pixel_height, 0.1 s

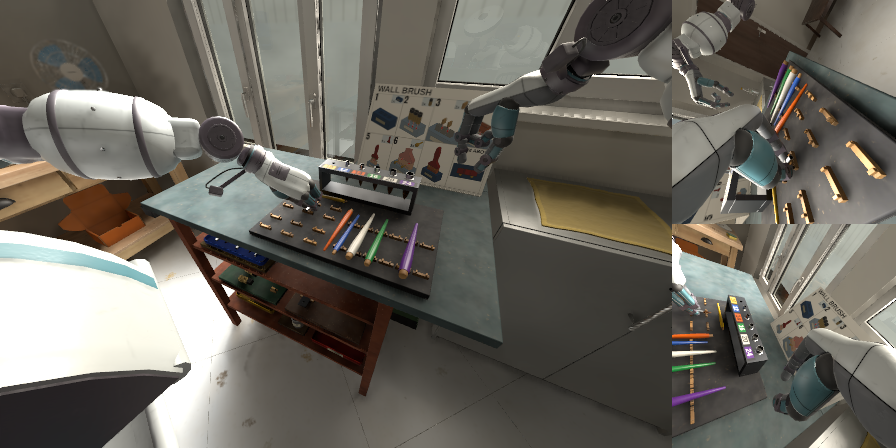R 295 204 461, -1 100 0, -34 0 94, 13, tips 22 34 153, 23 81 155, 8 55 93. L -72 354 504, 31 84 45, -90 11 42, 0, tips 21 -45 153, 25 -70 155, 9 -54 85. Camera 390, 0 64 77, 100 0 0

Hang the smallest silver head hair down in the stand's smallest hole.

R471158186500500500499i500500500m500500500 L308197058497498500500t501495499i501505498m500500501
